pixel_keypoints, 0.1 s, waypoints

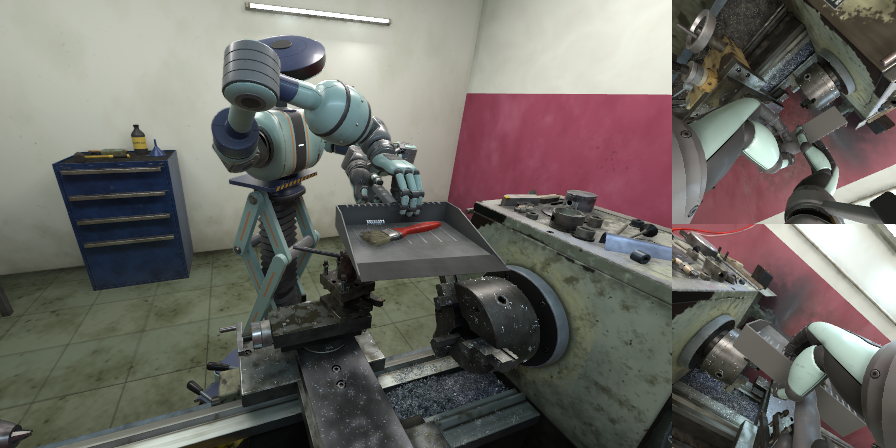R 150 -27 659, 8 100 2, 34 -1 -94, 36, tips 15 21 124, 21 72 126, 4 72 125, -12 73 122. L 105 -81 736, 19 5 -98, -3 -100 -5, 19, tips 14 -30 124, 23 -64 125, 6 -65 125, -10 -43 55. Camera 578, 3 -92 -39

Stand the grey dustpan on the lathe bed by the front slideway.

R564396501563479496575478505t500503500i500496500m500497500r500496500 L528452500542440501543454499t504465484i498515495m500517494r500501501
